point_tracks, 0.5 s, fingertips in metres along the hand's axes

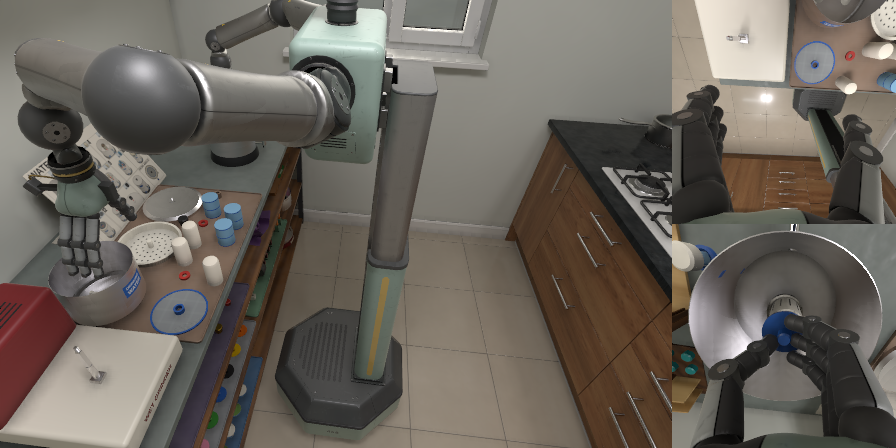R -434 -429 1567, -3 75 66, 16 66 -74, 11, tips 0 -15 146, 23 10 146, 0 14 148, -23 9 146. L -423 29 709, -3 76 65, 12 -65 75, 126, tips 0 76 145, 23 -74 147, 0 -74 147, -23 -74 147. Base. Camera 1723, 3 -75 -66
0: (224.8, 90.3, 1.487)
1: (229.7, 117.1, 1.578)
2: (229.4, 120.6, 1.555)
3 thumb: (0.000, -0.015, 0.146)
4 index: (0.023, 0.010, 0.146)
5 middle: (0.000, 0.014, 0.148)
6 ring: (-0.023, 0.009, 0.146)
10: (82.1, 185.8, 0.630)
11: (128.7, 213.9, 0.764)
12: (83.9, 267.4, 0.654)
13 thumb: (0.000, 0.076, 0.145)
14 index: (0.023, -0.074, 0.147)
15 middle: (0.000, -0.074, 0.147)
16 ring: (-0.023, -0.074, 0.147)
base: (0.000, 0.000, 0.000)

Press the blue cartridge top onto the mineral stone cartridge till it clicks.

0: (224.4, 90.4, 1.487)
1: (229.2, 117.9, 1.573)
2: (229.0, 120.1, 1.559)
3 thumb: (0.000, -0.012, 0.144)
5 middle: (0.000, 0.007, 0.145)
6 ring: (-0.023, 0.009, 0.145)
10: (81.7, 185.9, 0.630)
11: (128.5, 213.9, 0.764)
12: (83.7, 267.4, 0.654)
